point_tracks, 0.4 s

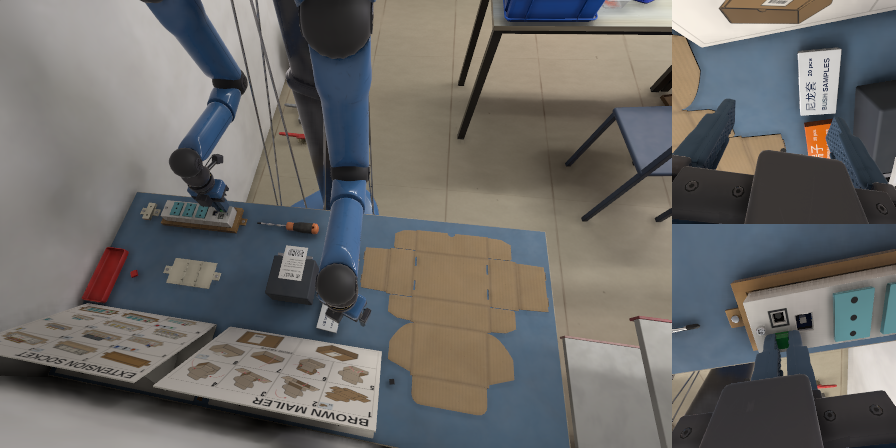R -355 -55 1031, 10 44 89, -98 -10 16, 11. L 24 208 807, 10 44 89, -86 -41 30, 94. Base. Camera 921, -10 -44 -89
0: (203.5, 184.4, 0.924)
1: (225.7, 206.0, 1.028)
2: (216.4, 205.1, 1.033)
10: (340.5, 296.6, 0.700)
11: (324.8, 297.3, 0.824)
12: (365.5, 320.0, 0.790)
base: (0.000, 0.000, 0.000)

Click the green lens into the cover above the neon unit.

0: (202.4, 183.5, 0.919)
1: (223.1, 205.0, 1.025)
2: (217.1, 204.4, 1.028)
10: (340.2, 296.8, 0.699)
11: (324.5, 297.5, 0.823)
12: (365.3, 320.2, 0.789)
